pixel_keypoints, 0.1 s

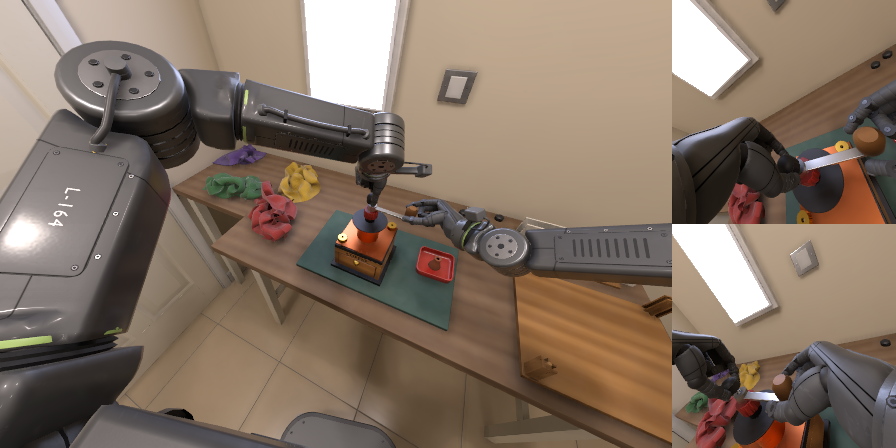R 169 -26 519, -85 -1 52, 41 -64 65, 18, tips 13 18 104, 13 61 105, 5 36 62, -8 34 56, -18 33 50. L 88 -62 531, 0 71 70, -7 70 -71, 11, tips 13 -23 104, 12 -56 105, 6 -38 53, -8 -36 47, -18 -35 43. Base. Camera 576, 0 -71 -70

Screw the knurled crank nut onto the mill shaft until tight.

R631481501570490496573473505t500500500i500500500m501500500r499500500l500500500 L543388499536464507536455492t501488497i502512497m500500500r500500500l500500500 B500500500
